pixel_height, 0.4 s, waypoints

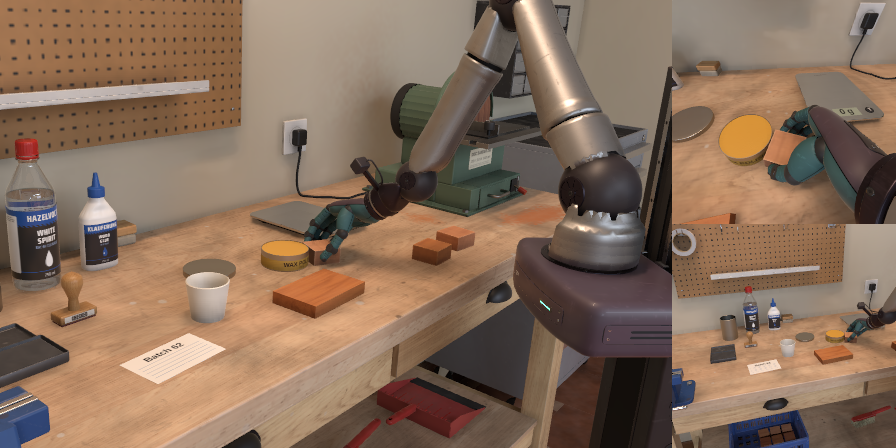R -11 465 1297, -54 81 -24, -45 -4 89, 52, tips 15 12 124, 21 79 125, 4 79 125, -12 79 122, -27 76 109. Camera 490, 2 30 95, 100 -5 0

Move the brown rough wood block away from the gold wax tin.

R320235050499500500485t501523496i499486498m500491498r499499499l500499500
